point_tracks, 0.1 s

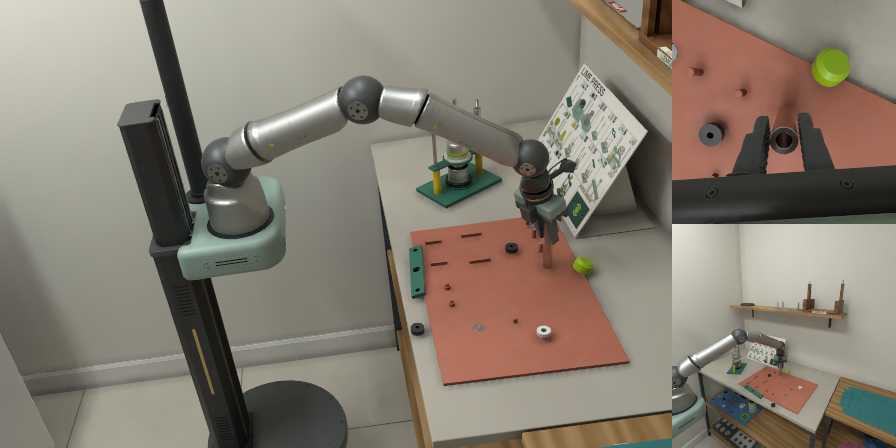R 471 25 1687, 34 71 61, 53 40 -75, 25. Base. Camera 1086, -13 -83 -54
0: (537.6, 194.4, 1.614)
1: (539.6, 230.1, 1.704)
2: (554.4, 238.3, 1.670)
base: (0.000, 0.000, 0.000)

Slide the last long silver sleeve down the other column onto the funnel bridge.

0: (537.6, 194.4, 1.614)
1: (543.6, 232.3, 1.695)
2: (550.2, 236.0, 1.680)
